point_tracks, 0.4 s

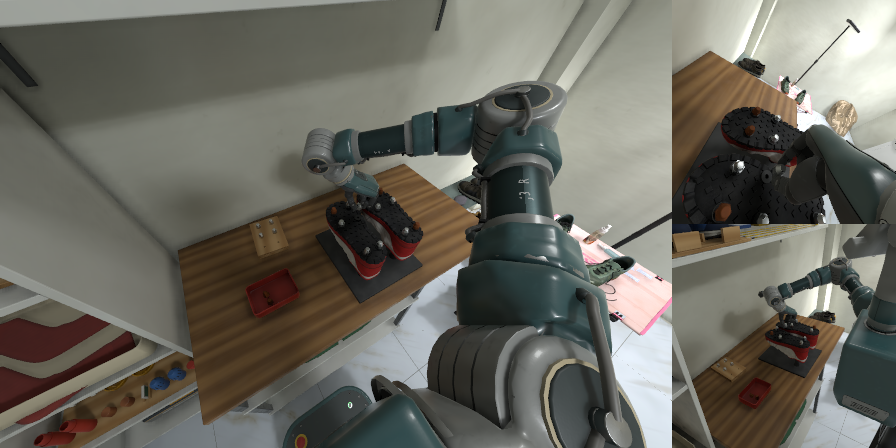R 67 -52 637, 1 65 76, 97 -19 16, 4, tips 16 33 124, 16 59 126, 7 45 62, -10 43 56, -22 42 51. Base. Head -30 49. Camera 678, 0 -65 -76
0: (362.1, 169.5, 0.546)
1: (354.5, 205.4, 0.635)
2: (362.6, 203.9, 0.638)
3: (0.016, 0.033, 0.124)
4: (0.016, 0.059, 0.126)
5: (0.007, 0.045, 0.062)
6: (-0.010, 0.043, 0.056)
7: (-0.022, 0.042, 0.051)
base: (0.000, 0.000, 0.000)
head: (-0.525, 0.855)

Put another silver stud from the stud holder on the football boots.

0: (362.9, 170.0, 0.546)
1: (357.9, 207.3, 0.631)
2: (360.3, 202.8, 0.643)
3: (0.017, 0.044, 0.121)
4: (0.018, 0.048, 0.122)
6: (-0.011, 0.042, 0.056)
7: (-0.021, 0.041, 0.052)
